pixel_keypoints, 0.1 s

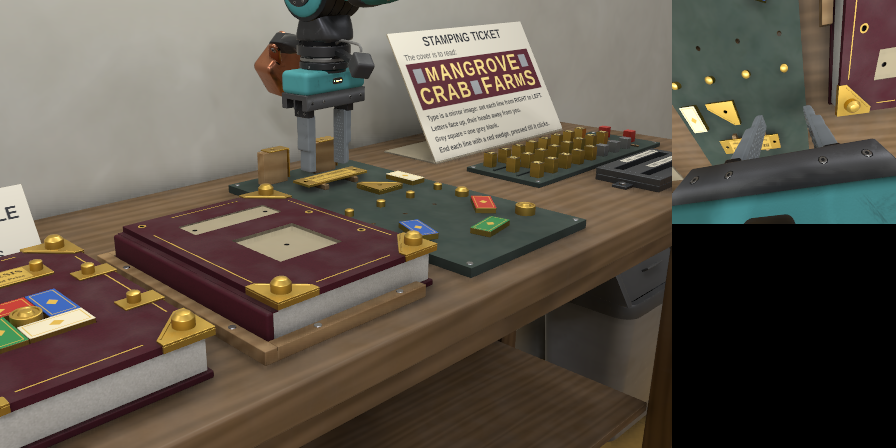R -15 -89 1023, 1 95 32, -68 24 -69, 54. Base. Camera 315, -1 -95 -32

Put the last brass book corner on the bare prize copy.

R522274542531393546513411535 B500500500
